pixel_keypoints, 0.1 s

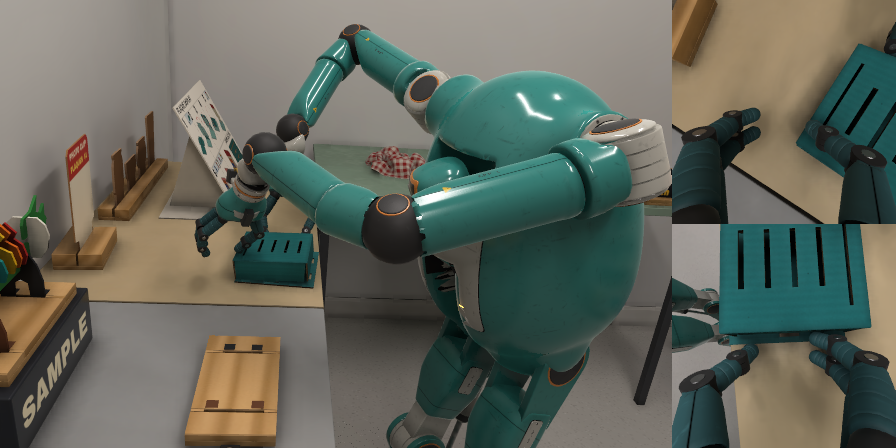R -108 26 1273, -5 99 -10, -100 -5 1, 56, tips 0 -37 145, 12 35 146, -12 36 146. L -213 42 1115, -41 67 62, 85 5 52, 50, tips 0 33 145, 12 -34 147, -12 -34 146. Base. Camera 528, 7 -93 -37

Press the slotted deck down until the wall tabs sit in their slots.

R452433503468516503430512503t500500500i500500500m500500500 L408475505408542506367540499t500514503i500500500m500500500 B500500500
